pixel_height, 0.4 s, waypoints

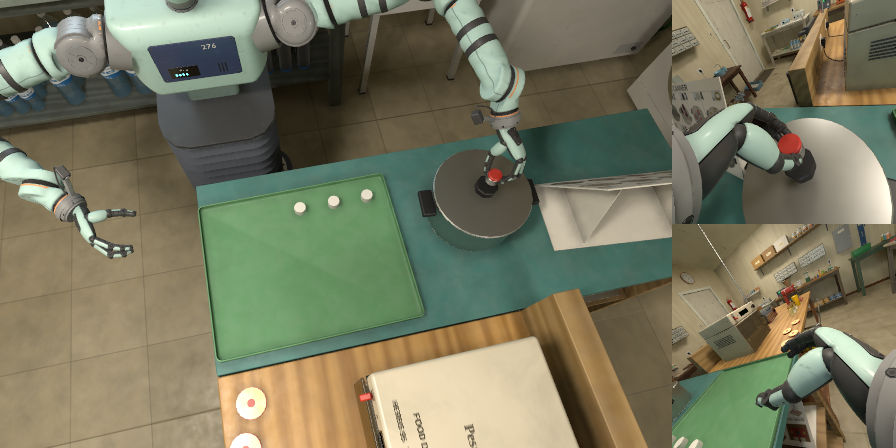R -413 898 360, 96 27 8, 8 1 -100, 66, tips 13 0 104, 18 78 106, 3 79 105. L 388 883 502, -25 91 -32, -79 -1 61, 26, tips 12 -20 104, 17 -59 105, 3 -57 105. Base. Camera 1085, 3 92 39, 100 -3 0

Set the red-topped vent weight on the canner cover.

R128230186500500500499t500500500i500501500m500500500 L491177180501499502485t501492498i500505499m501502499 B500500500
